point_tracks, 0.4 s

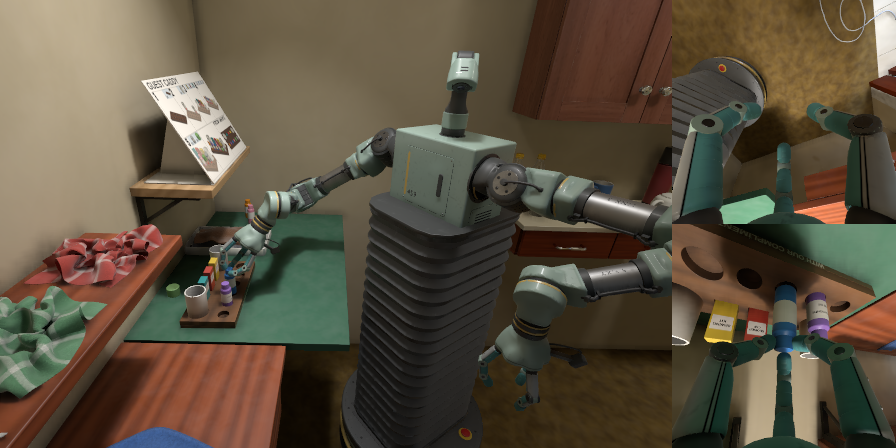R -317 130 1095, -62 78 12, -2 14 -99, 16, tips 0 -19 146, 15 10 146, -10 6 143. L 352 332 750, -4 90 43, 8 43 -90, 60, tips 0 38 146, 33 -19 146, -33 -19 146. Base. Camera 1511, 4 -90 -43
0: (251.6, 235.5, 1.081)
1: (229.6, 265.4, 1.113)
2: (225.9, 268.5, 1.077)
3: (0.000, -0.019, 0.146)
4: (0.015, 0.010, 0.146)
5: (-0.010, 0.006, 0.143)
10: (523.8, 341.2, 0.699)
11: (519.2, 403.7, 0.714)
12: (499.3, 371.0, 0.786)
13: (0.000, 0.038, 0.146)
14: (0.033, -0.019, 0.146)
15: (-0.033, -0.019, 0.146)
base: (0.000, 0.000, 0.000)

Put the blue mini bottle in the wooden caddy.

0: (252.1, 236.3, 1.082)
1: (229.2, 266.4, 1.108)
2: (227.0, 268.3, 1.087)
3: (0.000, -0.014, 0.144)
4: (0.011, 0.003, 0.143)
10: (523.8, 341.1, 0.699)
11: (519.2, 403.6, 0.715)
12: (499.3, 370.9, 0.786)
